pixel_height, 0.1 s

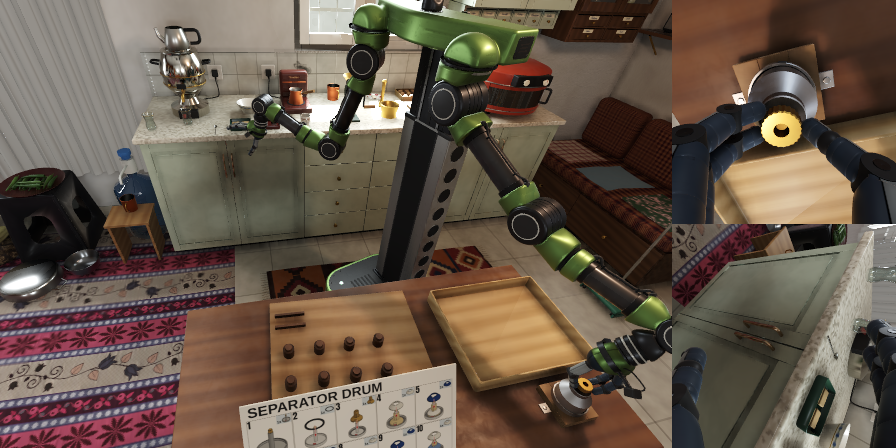R -405 750 1499, -74 62 26, -58 -79 20, 126, tips 0 -75 146, 12 74 147, -12 74 147. L 650 792 394, 0 100 0, -99 0 11, 29, tips 0 23 146, 12 -23 147, -12 -23 147. Base. Camera 902, 4 64 77, 100 -6 0

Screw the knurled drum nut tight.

R240139152500500500500i500500500m500500500 L585383109500454499506t500502500i500497500m500497500 B500500500
